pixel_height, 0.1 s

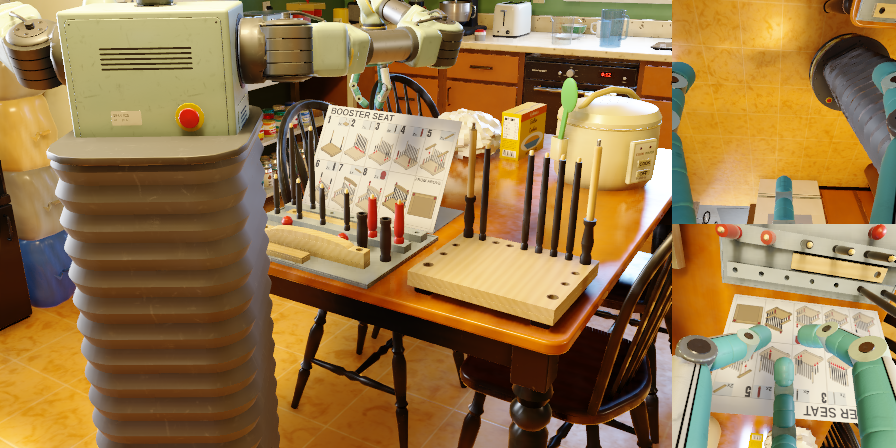R 86 368 1756, 0 100 -1, -54 1 84, 26, tips 0 -20 146, 18 11 146, -18 10 146. L -551 248 1763, 0 100 0, 100 0 -2, 142, tips 0 82 147, 71 -41 147, -71 -41 147. Base. Camera 712, -1 36 93, 100 2 0

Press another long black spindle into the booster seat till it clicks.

R345099340501496500501t500500500i500500500m500500500 L105055464500500500500 B500500500
